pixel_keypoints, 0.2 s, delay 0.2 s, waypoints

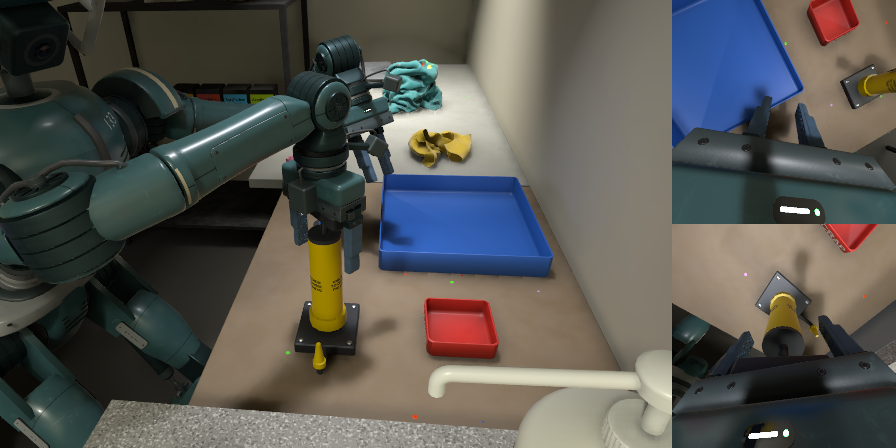R -15 35 693, 3 86 51, 70 34 -62, 91. L 76 -93 884, 35 92 16, -72 37 -59, 34. Base. Camera 539, -3 -86 -51

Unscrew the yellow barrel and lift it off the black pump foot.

R485418500493515494483557507 L519324499531428500551414500 B500500500
